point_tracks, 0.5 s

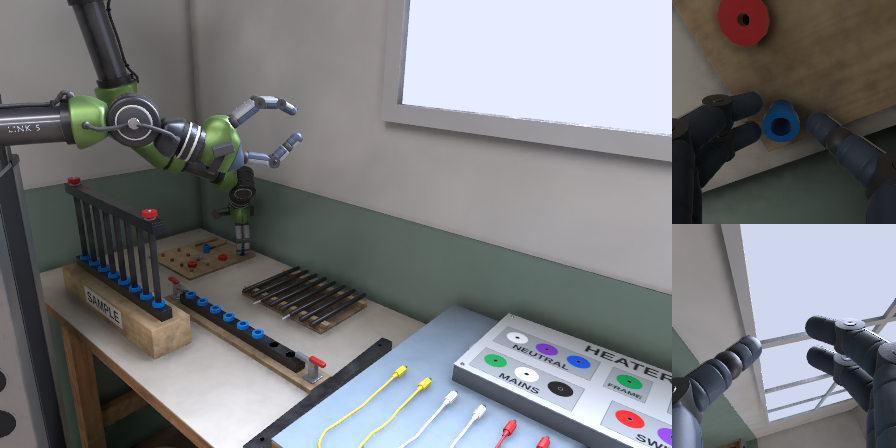R -76 -162 796, 92 -32 24, -20 -89 -41, 30, tips 0 -24 146, 12 23 147, -12 23 147. L -294 71 1511, -3 94 34, -32 -33 89, 30, tips 0 24 146, 12 -23 147, -12 -23 147. Base. Camera 619, 3 -94 -34
0: (216.8, 144.6, 0.767)
1: (291.9, 138.4, 0.806)
2: (284.5, 108.7, 0.786)
3: (0.000, -0.024, 0.146)
4: (0.012, 0.023, 0.147)
5: (-0.012, 0.023, 0.147)
10: (238.8, 209.1, 1.471)
11: (238.9, 242.9, 1.534)
12: (241.4, 248.9, 1.489)
13: (0.000, 0.024, 0.146)
14: (0.012, -0.023, 0.147)
15: (-0.012, -0.023, 0.147)
base: (0.000, 0.000, 0.000)

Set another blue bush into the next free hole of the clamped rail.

0: (216.7, 144.6, 0.767)
1: (291.9, 138.4, 0.806)
2: (284.4, 108.7, 0.786)
10: (238.6, 209.0, 1.470)
11: (239.3, 243.9, 1.525)
12: (240.8, 247.7, 1.497)
13: (0.000, 0.010, 0.141)
14: (0.012, -0.013, 0.144)
15: (-0.012, -0.011, 0.143)
